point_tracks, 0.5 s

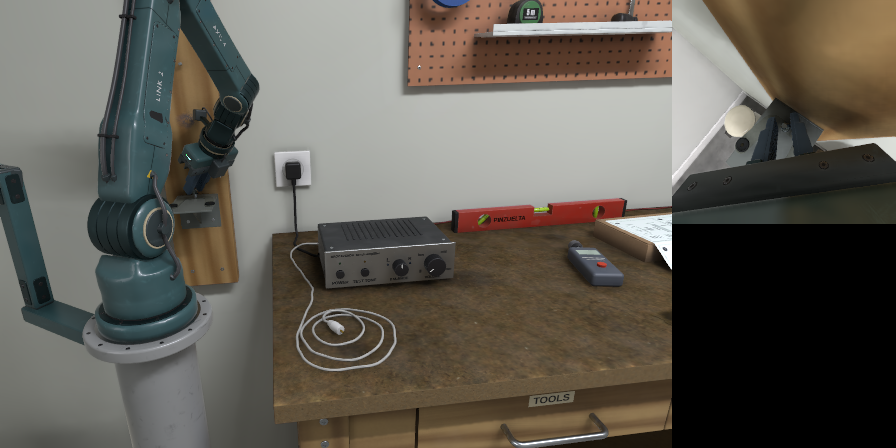R -312 -83 1035, -51 60 61, 58 -29 76, 19. Camera 1271, -3 -94 -34
0: (212.2, 147.0, 0.961)
1: (186.1, 187.4, 1.020)
2: (200.4, 183.4, 1.049)

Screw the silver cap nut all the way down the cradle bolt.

0: (193.6, 149.8, 0.937)
1: (186.7, 186.3, 1.029)
2: (199.6, 184.6, 1.040)
